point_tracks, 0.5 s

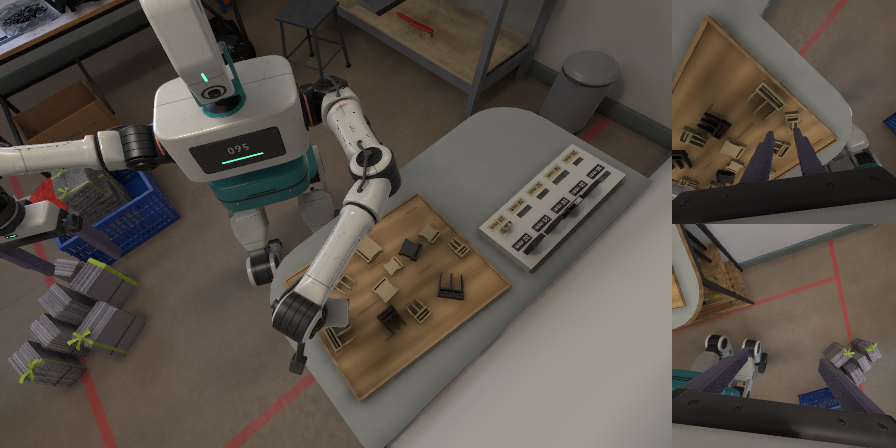R -520 74 719, 11 49 87, -97 25 -2, 128. L -20 184 787, 15 16 98, -99 0 15, 35. Base. Camera 833, -11 -49 -87
0: (29.9, 231.9, 0.615)
1: (115.9, 250.1, 0.720)
2: (44.7, 268.5, 0.717)
10: (314.8, 309.4, 0.670)
11: (313.8, 304.8, 0.791)
12: (338.0, 305.6, 0.783)
base: (0.000, 0.000, 0.000)

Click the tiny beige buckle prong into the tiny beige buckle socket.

0: (29.9, 231.9, 0.615)
1: (116.0, 250.1, 0.720)
2: (44.9, 268.5, 0.717)
10: (305.5, 318.4, 0.676)
11: (305.3, 309.3, 0.798)
12: (329.3, 311.0, 0.790)
